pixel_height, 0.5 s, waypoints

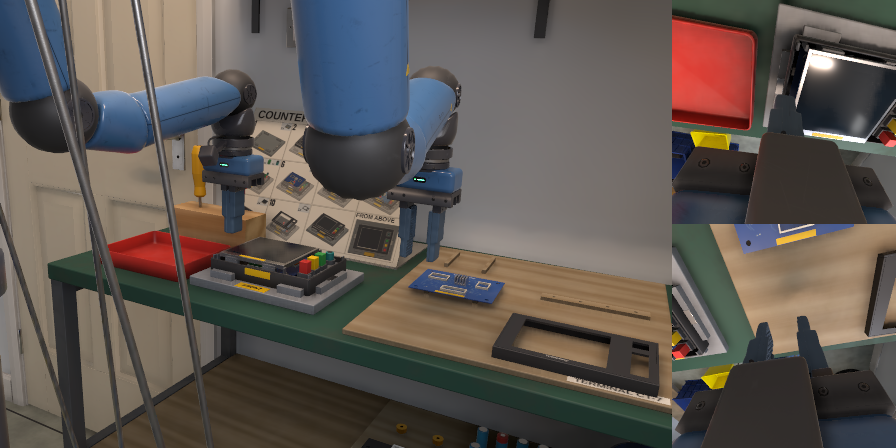R 134 250 845, 0 100 0, 89 0 -45, 30. L -166 268 1008, 0 100 0, 89 0 -46, 0. Base. Camera 357, 1 25 97, 100 -4 0

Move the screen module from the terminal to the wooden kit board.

R334230109500500501500 L232224089 B500500500
